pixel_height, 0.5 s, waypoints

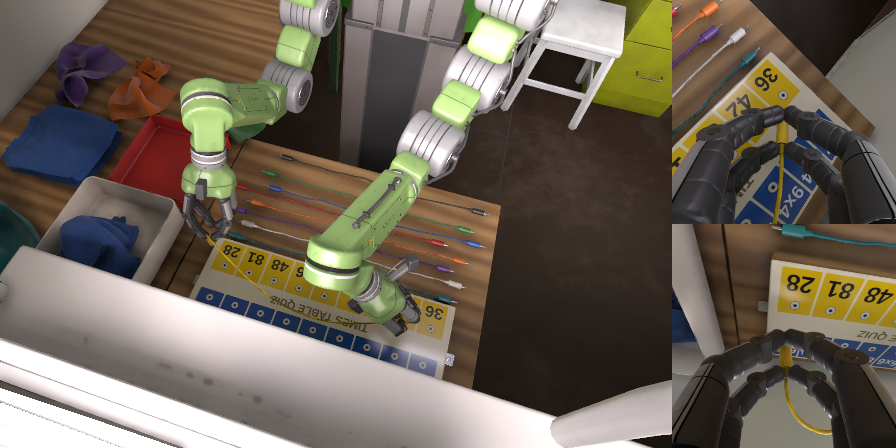R -228 781 417, -12 91 -39, 99 7 -15, 0, tips 18 -5 147, 18 7 147, -18 11 147, -18 -7 147. L 147 807 255, 55 83 -4, 35 -28 -90, 0, tips 18 6 146, 18 -7 146, -18 -11 147, -18 8 146. Base. Camera 942, 2 88 48, 100 -2 0

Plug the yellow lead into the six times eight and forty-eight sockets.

R203217162491506494500t500504498i500493497m500493497r500506497 L357284156467463550500t500497499i500504498m500506498r500495498
